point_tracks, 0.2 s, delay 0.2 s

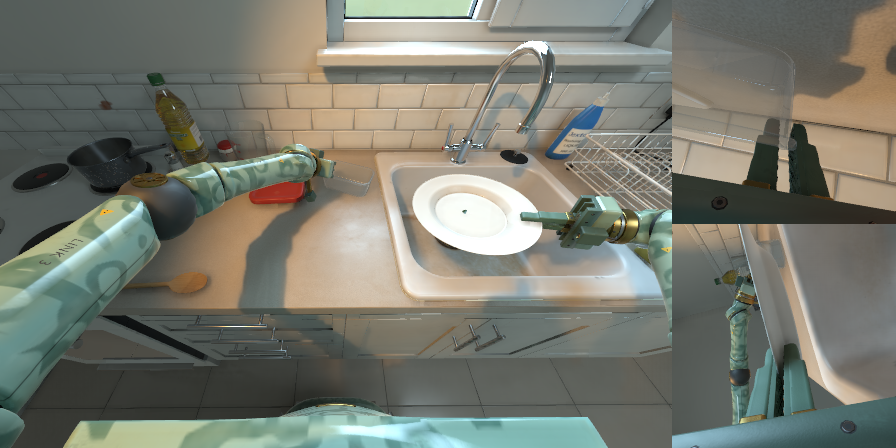R 423 -11 497, -91 -11 40, 22 69 69, 3. L -33 -184 724, 30 -21 93, -93 -27 24, 10. Camera 1390, 0 -65 -76
0: (600.4, 224.0, 0.449)
1: (527.5, 214.2, 0.489)
2: (523.7, 221.6, 0.505)
10: (310.0, 164.6, 0.612)
11: (320.5, 165.0, 0.728)
12: (329.1, 167.0, 0.721)

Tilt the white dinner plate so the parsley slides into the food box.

0: (600.2, 224.5, 0.450)
1: (527.8, 214.2, 0.489)
2: (524.2, 220.7, 0.503)
10: (310.1, 164.2, 0.589)
11: (320.9, 164.7, 0.704)
12: (329.0, 166.4, 0.698)
